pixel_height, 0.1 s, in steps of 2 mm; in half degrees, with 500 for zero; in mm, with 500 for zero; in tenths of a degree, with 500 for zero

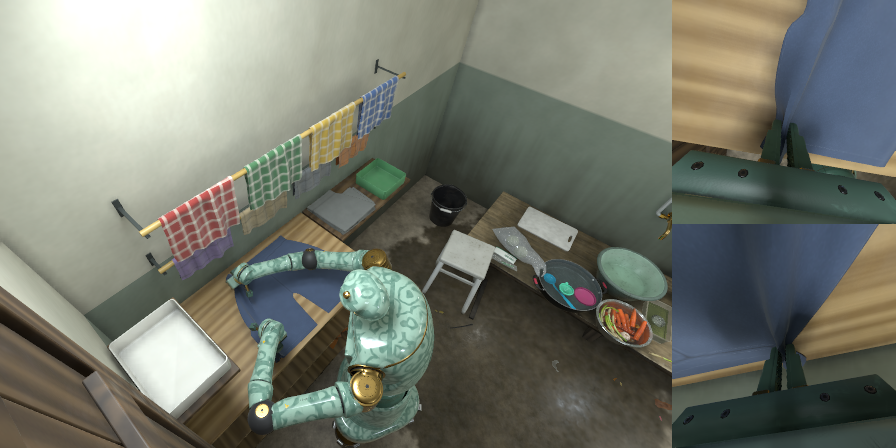R -409 1444 868, -40 84 36, -67 0 -75, 8. L -196 1431 545, -7 99 8, 66 -2 75, 10. Base. Camera 2275, 3 76 65, 100 -4 0

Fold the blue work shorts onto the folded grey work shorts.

R235277421501500501498 L273343435501500501495 B500500500
